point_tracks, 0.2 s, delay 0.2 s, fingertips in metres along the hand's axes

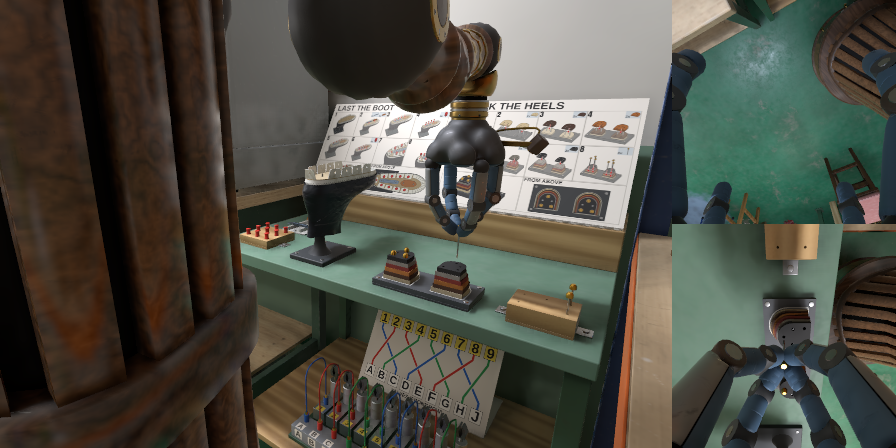R 217 2 693, 1 96 27, -99 4 -12, 6, tips 0 -13 178, 13 0 179, 0 12 178, -12 0 178. L -452 -175 795, 0 96 27, 95 8 -29, 195, tips 0 110 179, 110 0 179, 0 -110 179, -110 0 179. Base. Camera 321, 0 -96 -27
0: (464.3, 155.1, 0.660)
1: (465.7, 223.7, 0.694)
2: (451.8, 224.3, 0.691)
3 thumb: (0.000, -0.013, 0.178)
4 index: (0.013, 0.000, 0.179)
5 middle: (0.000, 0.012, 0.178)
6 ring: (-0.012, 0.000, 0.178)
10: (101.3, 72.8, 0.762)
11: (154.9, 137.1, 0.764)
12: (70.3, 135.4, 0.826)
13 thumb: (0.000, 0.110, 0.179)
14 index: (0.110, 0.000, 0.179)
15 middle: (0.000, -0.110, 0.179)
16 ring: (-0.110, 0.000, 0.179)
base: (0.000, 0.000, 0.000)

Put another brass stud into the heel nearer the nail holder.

0: (464.4, 158.1, 0.661)
1: (464.1, 226.5, 0.695)
2: (453.3, 227.0, 0.693)
3 thumb: (0.000, -0.006, 0.174)
4 index: (0.001, 0.000, 0.172)
5 middle: (0.000, 0.002, 0.172)
6 ring: (0.000, 0.000, 0.171)
10: (101.2, 72.9, 0.763)
11: (154.9, 137.1, 0.764)
12: (70.4, 135.5, 0.826)
